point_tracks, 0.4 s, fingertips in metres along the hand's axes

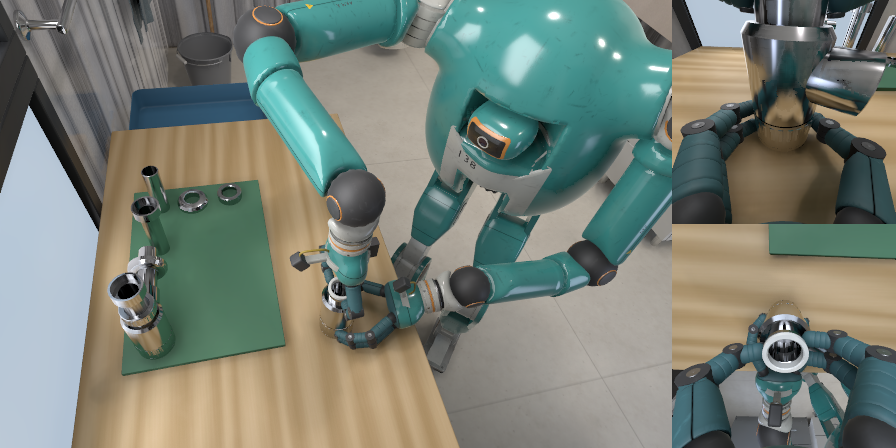R 8 115 732, -7 63 77, -30 -75 58, 34, tips 0 -26 129, 12 25 130, -12 25 131. L 10 168 800, -97 24 5, -16 -77 62, 54, tips 0 36 145, 12 -36 147, -12 -35 146. Base. Camera 1508, 7 -63 -77
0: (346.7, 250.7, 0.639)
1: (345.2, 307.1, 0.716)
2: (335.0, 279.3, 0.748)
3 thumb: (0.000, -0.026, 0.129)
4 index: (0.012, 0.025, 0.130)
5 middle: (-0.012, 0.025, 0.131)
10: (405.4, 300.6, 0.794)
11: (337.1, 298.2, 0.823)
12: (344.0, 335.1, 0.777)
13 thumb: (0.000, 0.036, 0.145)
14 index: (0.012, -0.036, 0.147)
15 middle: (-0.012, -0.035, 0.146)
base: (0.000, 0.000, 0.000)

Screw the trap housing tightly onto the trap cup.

0: (345.6, 249.9, 0.640)
1: (332.4, 301.2, 0.721)
2: (346.0, 284.5, 0.743)
3 thumb: (0.000, -0.006, 0.118)
4 index: (0.012, 0.007, 0.122)
5 middle: (-0.012, 0.007, 0.121)
10: (405.3, 300.5, 0.794)
11: (337.7, 301.6, 0.818)
12: (343.2, 331.1, 0.782)
13 thumb: (0.000, -0.002, 0.131)
14 index: (0.012, -0.004, 0.137)
15 middle: (-0.012, -0.005, 0.138)
